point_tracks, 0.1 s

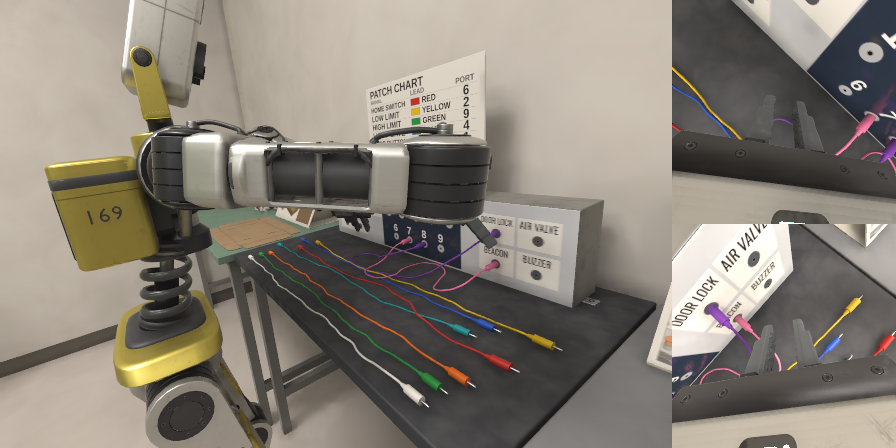R 299 29 622, 67 73 15, -8 27 -96, 23. L 85 10 1006, 36 62 69, 88 1 -47, 23. Base. Camera 371, -12 -96 -26
0: (448.1, 192.7, 0.604)
1: (481.0, 234.4, 0.643)
2: (489.2, 241.1, 0.602)
10: (349.3, 201.2, 0.923)
11: (367.7, 226.3, 0.996)
12: (355.4, 226.1, 1.016)
base: (0.000, 0.000, 0.000)

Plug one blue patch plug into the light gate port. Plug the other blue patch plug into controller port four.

0: (445.7, 197.3, 0.595)
1: (482.4, 240.8, 0.623)
2: (487.3, 248.4, 0.584)
10: (340.2, 201.1, 0.956)
11: (355.4, 225.2, 1.038)
12: (343.1, 225.5, 1.051)
